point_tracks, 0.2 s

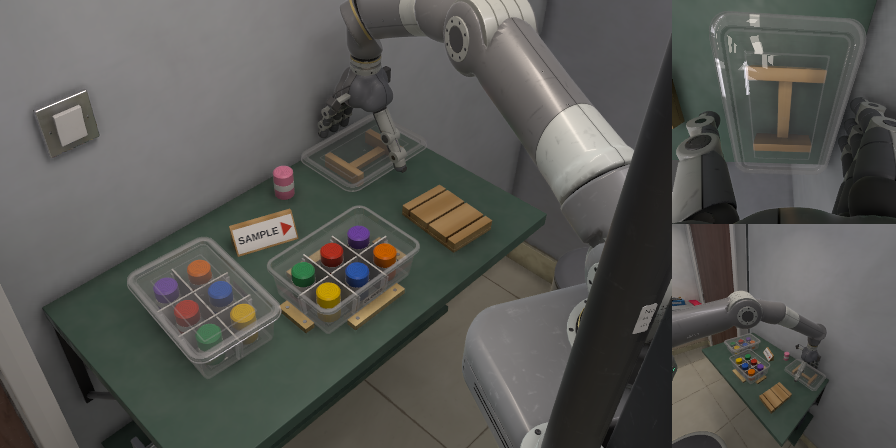R 60 -168 1499, 2 74 67, -68 -48 55, 152, tips 0 -99 172, 30 95 175, 0 95 175, -30 95 175. Base. Camera 930, -2 -74 -67
0: (364.4, 91.9, 1.418)
1: (394.3, 159.8, 1.452)
2: (335.5, 125.0, 1.546)
3: (0.000, -0.099, 0.172)
4: (0.030, 0.095, 0.175)
5: (0.000, 0.095, 0.175)
6: (-0.030, 0.095, 0.175)
base: (0.000, 0.000, 0.000)

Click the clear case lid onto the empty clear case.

0: (363.8, 96.3, 1.425)
1: (393.6, 163.7, 1.458)
2: (335.0, 129.1, 1.553)
4: (0.030, 0.098, 0.173)
5: (0.000, 0.097, 0.174)
6: (-0.030, 0.098, 0.174)
